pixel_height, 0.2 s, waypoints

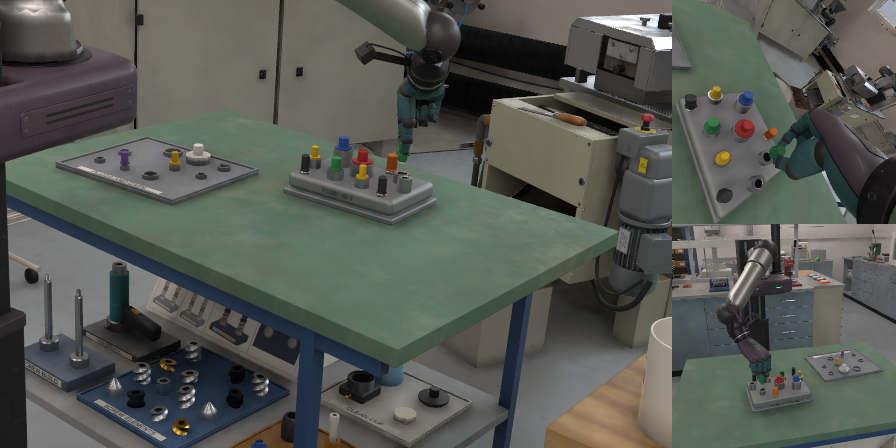R 153 512 1738, -1 100 3, -2 -3 100, 4, tips 15 33 124, 17 58 126, 7 45 62, -10 43 56, -22 42 51. Base. Camera 621, 3 36 93, 100 -7 0

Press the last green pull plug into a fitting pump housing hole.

R405149096501502499496t502516495i502483494m500500500r500499500l500500500 B500500500
